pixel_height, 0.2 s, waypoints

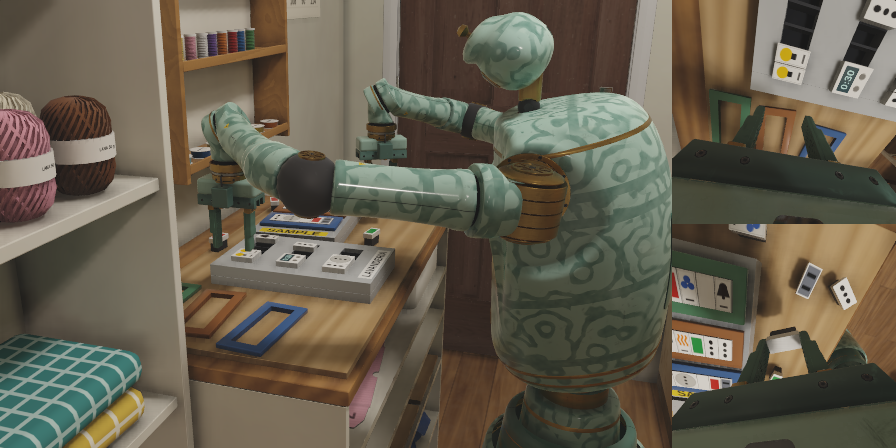R 103 428 1589, 0 100 -1, 98 0 19, 43. L -189 425 1202, 0 100 -1, 95 0 -30, 53. Base. Camera 532, 0 31 95, 100 0 0

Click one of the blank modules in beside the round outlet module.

R376189110500469500490 L233241107 B500500500
